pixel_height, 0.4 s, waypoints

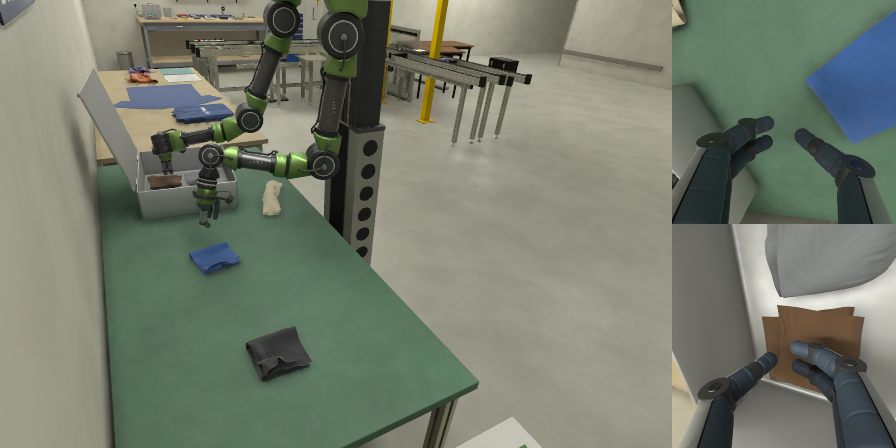R -699 746 1674, -17 89 41, 33 45 -83, 14, tips 0 -16 145, 12 15 147, -12 15 147. L -394 720 1211, -10 94 32, -14 31 -94, 23, tips 0 20 146, 12 -19 147, -12 -19 147. Base. Camera 817, 2 51 86, 100 -4 0

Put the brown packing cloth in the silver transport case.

R168175031502500501503t500499500i500501500m500501500 L209218097500500500499t500500500m500500500 B500500500
